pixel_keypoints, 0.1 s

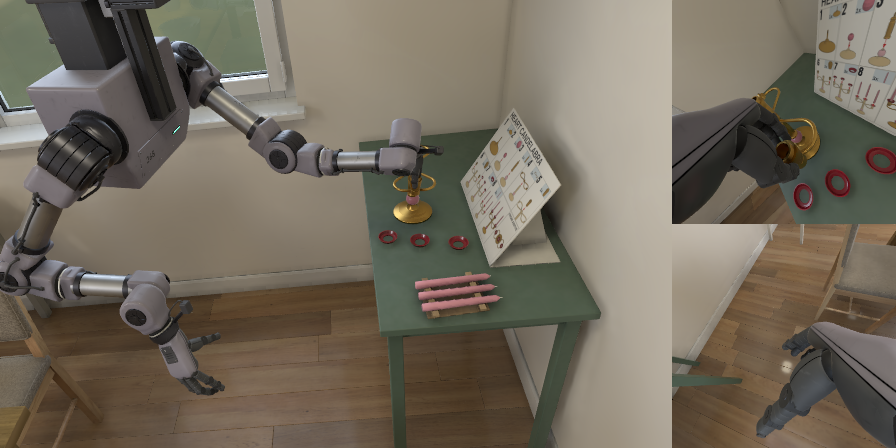R -276 319 1197, 55 27 79, 10 92 -38, 96, tips 15 -12 123, 26 105 124, 5 106 125, -16 106 122, -40 102 103. L 221 -125 1440, 10 78 62, -19 62 -76, 31, tips 16 -24 125, 23 -70 126, 5 -70 125, -11 -41 65, -27 -37 59. Base. Camera 1033, -10 -78 -62

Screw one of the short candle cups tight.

R339699500t500500500i500500500r500500500 L578375500575437506580427495t500491498i500504499m500505499r500500497l500500498 B500500500
